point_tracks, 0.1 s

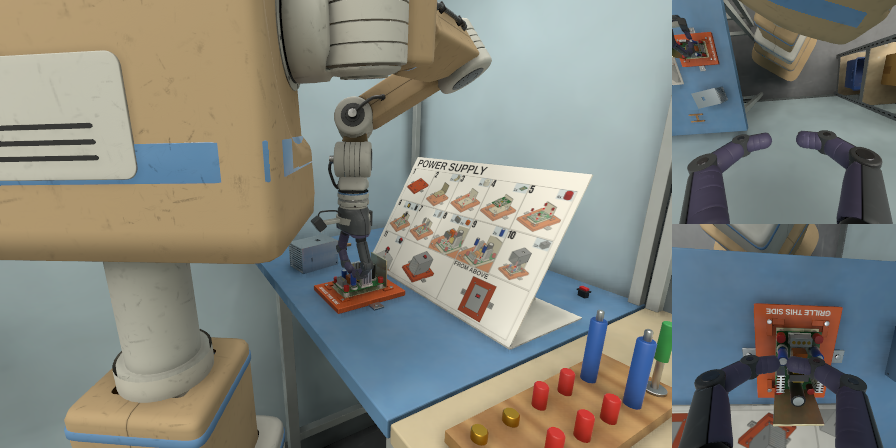R 35 105 725, 1 95 30, -44 -27 85, 6, tips 0 -12 130, 0 10 130. L -361 -254 662, 2 96 27, -91 13 -39, 25, tips 0 21 130, 0 -20 130. Base. Camera 350, -3 -96 -27
0: (352.2, 218.4, 0.688)
1: (355.2, 277.0, 0.714)
2: (349.0, 272.0, 0.736)
3: (0.000, -0.012, 0.130)
4: (0.000, 0.010, 0.130)
10: (130.4, 14.9, 0.630)
11: (128.3, 86.6, 0.653)
12: (155.1, 87.1, 0.671)
13: (0.000, 0.021, 0.130)
14: (0.000, -0.020, 0.130)
base: (0.000, 0.000, 0.000)

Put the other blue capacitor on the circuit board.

0: (352.4, 220.6, 0.689)
1: (354.6, 278.5, 0.717)
2: (349.8, 274.6, 0.734)
3: (0.000, -0.008, 0.127)
4: (0.000, 0.003, 0.127)
10: (130.4, 14.9, 0.630)
11: (128.4, 86.7, 0.654)
12: (155.1, 87.1, 0.671)
13: (0.000, 0.022, 0.130)
14: (0.000, -0.021, 0.131)
